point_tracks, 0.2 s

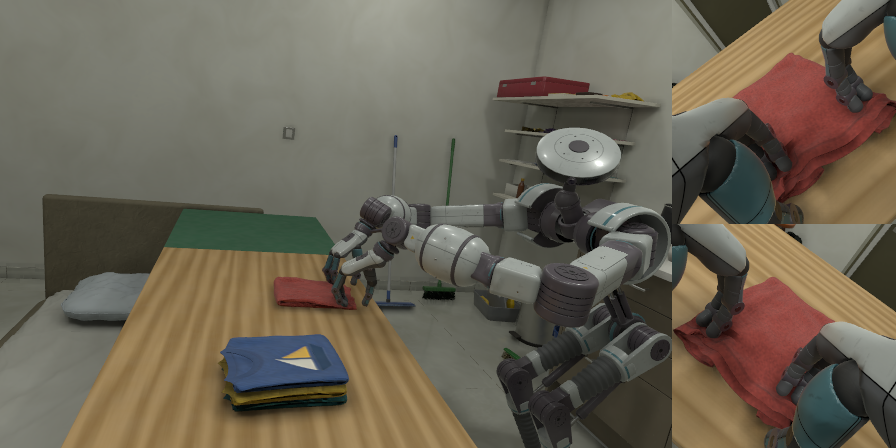R 30 188 1529, -2 98 19, -92 5 -39, 41, tips 21 27 153, 30 88 155, 6 88 155. L 57 226 1385, -4 96 29, 100 5 -1, 40, tips 21 -28 154, 30 -88 155, 6 -88 155. Base. Camera 551, 11 -97 -22
0: (345.0, 244.5, 1.507)
1: (352.2, 279.0, 1.541)
2: (335.5, 280.8, 1.518)
3: (0.021, 0.027, 0.153)
4: (0.030, 0.088, 0.155)
5: (0.006, 0.088, 0.155)
10: (356.2, 261.2, 1.350)
11: (364.1, 299.1, 1.385)
12: (344.0, 298.1, 1.385)
13: (0.021, -0.028, 0.154)
14: (0.030, -0.088, 0.155)
15: (0.006, -0.088, 0.155)
base: (0.000, 0.000, 0.000)

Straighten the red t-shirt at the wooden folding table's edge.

0: (344.9, 244.8, 1.507)
1: (352.3, 279.2, 1.542)
2: (335.4, 281.0, 1.518)
4: (0.031, 0.088, 0.154)
5: (0.006, 0.089, 0.155)
10: (356.0, 261.7, 1.351)
11: (364.0, 299.5, 1.385)
12: (344.0, 298.6, 1.386)
13: (0.022, -0.028, 0.154)
14: (0.029, -0.088, 0.154)
